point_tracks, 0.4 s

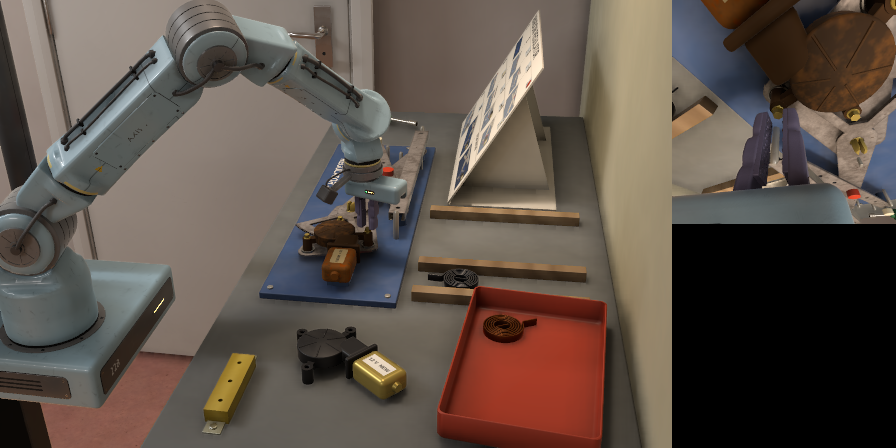R 51 -7 1467, 5 89 46, -86 -20 48, 12. Base. Camera 727, -4 -89 -46
0: (361.4, 157.2, 1.412)
1: (371.3, 221.0, 1.460)
2: (355.7, 217.5, 1.475)
base: (0.000, 0.000, 0.000)

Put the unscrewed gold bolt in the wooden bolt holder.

0: (362.2, 161.1, 1.416)
1: (372.2, 224.6, 1.463)
2: (356.5, 221.1, 1.478)
